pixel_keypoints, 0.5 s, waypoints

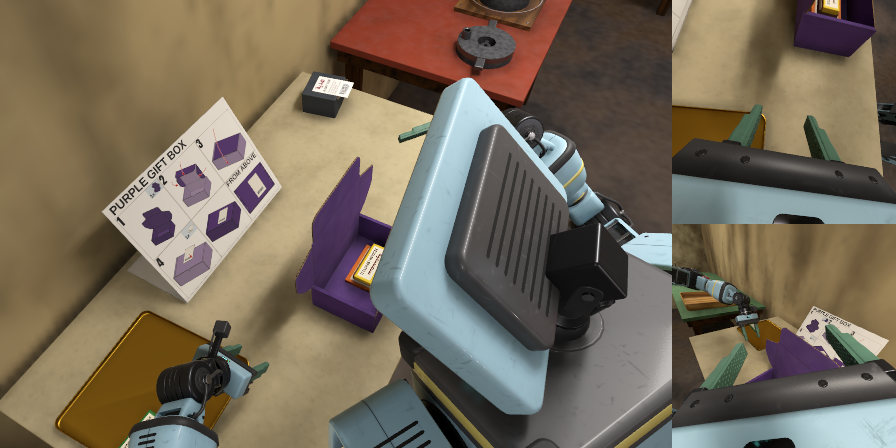R 152 -109 968, -94 34 -8, -35 -91 22, 110. L -175 273 1046, 34 4 94, 84 43 -33, 59. Base. Camera 1107, 0 -60 -80

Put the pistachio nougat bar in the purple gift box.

R638380500 L284791447340795452310761454 B500500500
